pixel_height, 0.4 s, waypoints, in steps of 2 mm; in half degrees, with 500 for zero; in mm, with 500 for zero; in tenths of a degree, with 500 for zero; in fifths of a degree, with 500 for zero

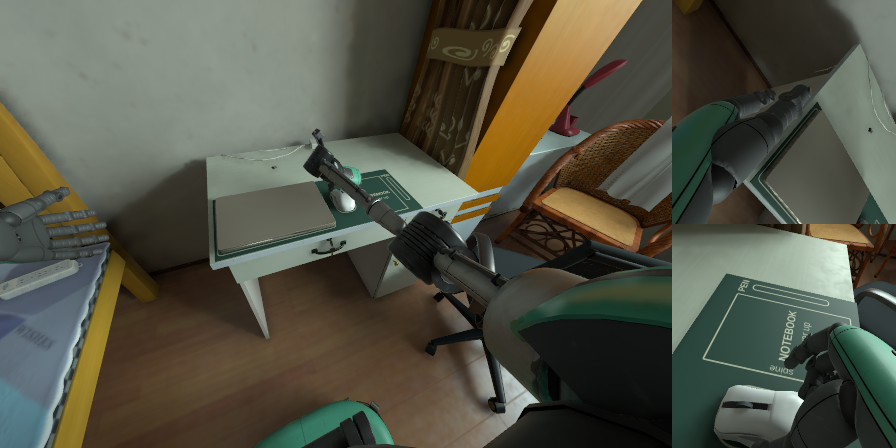R 54 454 628, -9 89 45, 97 -3 24, 50, tips 15 2 124, 15 91 126, 6 43 74, -10 40 66, -21 39 60. L -395 288 293, 65 25 72, 66 -65 -37, 34, tips 69 -88 87, 32 -133 108, 6 -141 114, -21 -133 109, -46 -112 94. Base. Head -23 37. Camera 1274, 4 71 70, 100 -6 0

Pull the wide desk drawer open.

R344186413502497498499t500502500i500499500m500500500r500500500l501500499 L101210493t500500500i500499498r500501500l500501500
